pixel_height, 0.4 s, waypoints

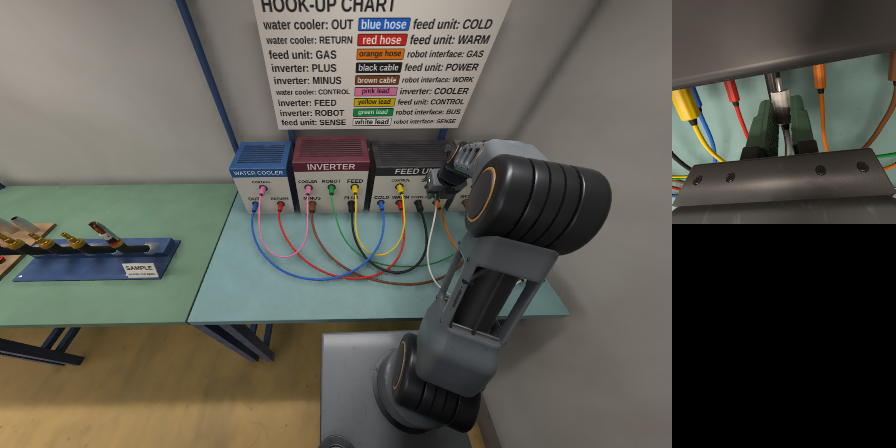R 317 487 546, 0 92 40, 100 0 2, 16. Base. Camera 628, 0 76 65, 100 0 0

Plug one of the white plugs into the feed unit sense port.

R431189141500500500484
